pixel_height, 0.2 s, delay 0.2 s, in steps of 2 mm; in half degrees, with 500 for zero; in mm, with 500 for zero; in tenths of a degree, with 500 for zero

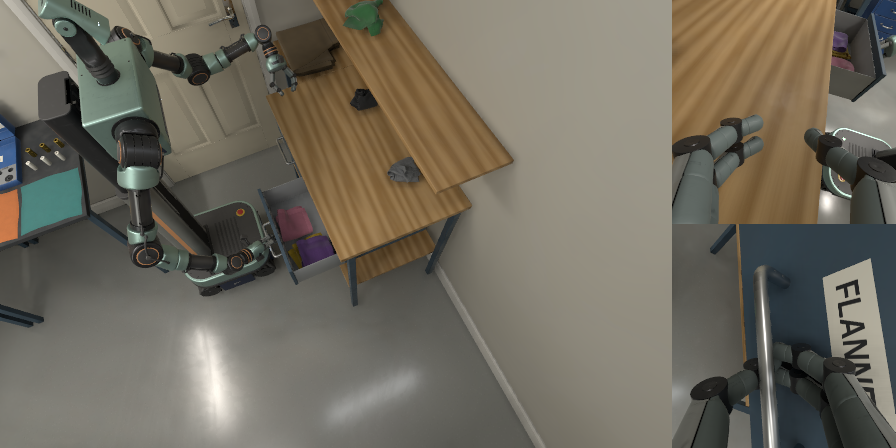R -355 1470 659, 53 53 67, 56 -81 19, 0, tips 0 -11 144, 12 -4 142, -12 -7 140. L -292 1237 1264, 34 68 -65, -82 -12 -56, 39, tips 0 28 145, 12 -28 146, -12 -27 147. Base. Camera 2148, -6 90 44, 100 6 0

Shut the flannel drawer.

R284233341500499500500t500518491i500494496m500497498 L286089455500500500500t500500500i500499500m500500500
